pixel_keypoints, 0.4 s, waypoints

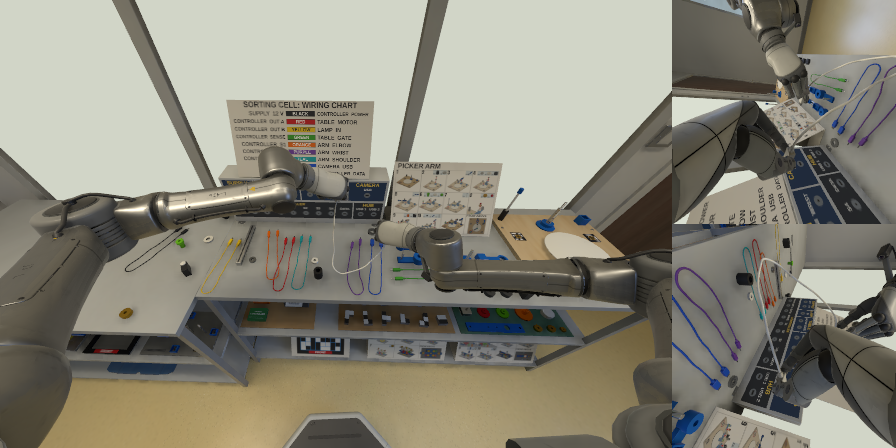R 165 23 718, 17 -14 98, -98 -17 14, 3, tips 16 36 134, 18 61 135, 7 49 68, -11 47 60. L 5 -82 685, 16 6 99, -98 -12 17, 3, tips 16 -38 135, 17 -64 136, 7 -49 67, -11 -46 60. Base. Camera 1500, 0 -72 -69

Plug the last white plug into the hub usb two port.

R554521504553510504549508502t503533486i506468483m500499500r500499501 L495446504500458502504459504t502483495i503517494m500500501r500500500 B572427564
